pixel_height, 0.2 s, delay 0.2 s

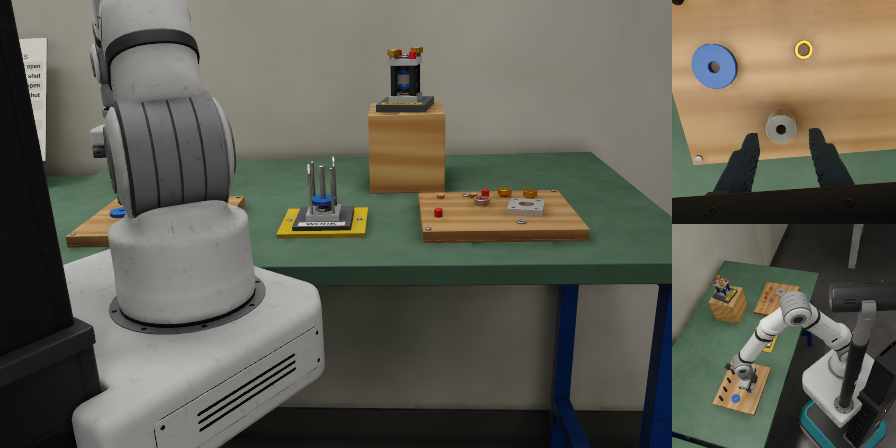R -354 307 1083, 1 100 1, 100 0 -8, 44. Base. Camera 383, -1 33 95, 100 4 0

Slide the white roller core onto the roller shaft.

R135196073500500501500 B500500500
